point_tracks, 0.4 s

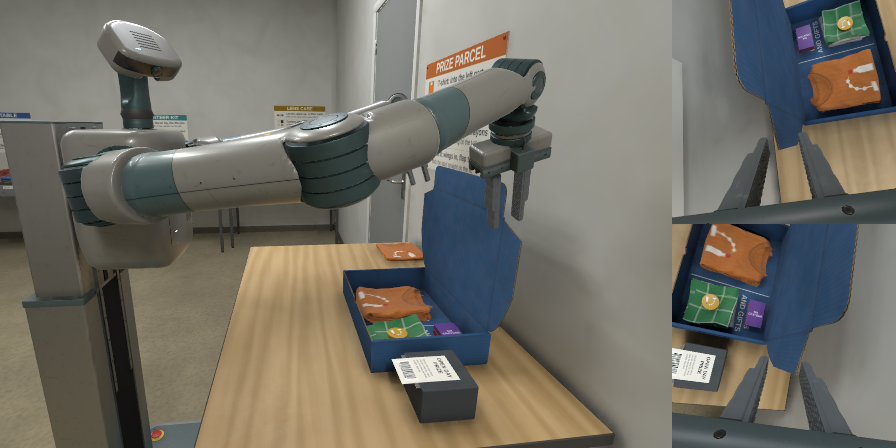R 331 -14 725, 21 80 57, 95 -31 9, 42. L 277 -147 1224, 26 96 -7, -96 25 -7, 39. Base. Camera 1302, 1 -97 -26
0: (507.7, 161.3, 0.656)
1: (489.7, 220.6, 0.722)
2: (518.2, 211.1, 0.727)
10: (408.9, 144.3, 1.232)
11: (410.3, 180.8, 1.222)
12: (427.2, 176.4, 1.226)
base: (0.000, 0.000, 0.000)

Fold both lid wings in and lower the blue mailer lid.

0: (529.3, 162.2, 0.659)
1: (506.2, 219.9, 0.728)
2: (535.2, 211.8, 0.732)
10: (415.8, 143.9, 1.231)
11: (417.2, 180.6, 1.221)
12: (434.1, 176.2, 1.225)
